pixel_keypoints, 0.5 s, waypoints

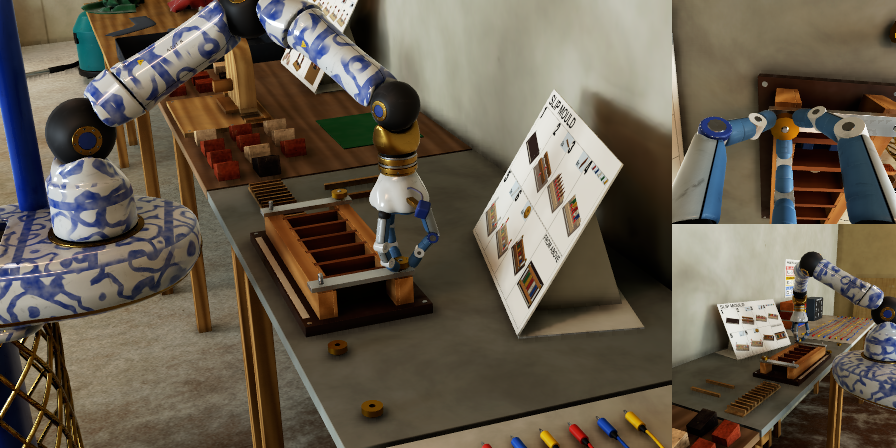R 104 56 1707, 6 93 37, -98 -1 18, 22, tips 0 -17 145, 16 9 145, -18 10 145. Base. Camera 1638, -7 -93 -37

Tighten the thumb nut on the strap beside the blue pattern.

R561442500579549501550549500t500499500i502501501m499500500 B500500500
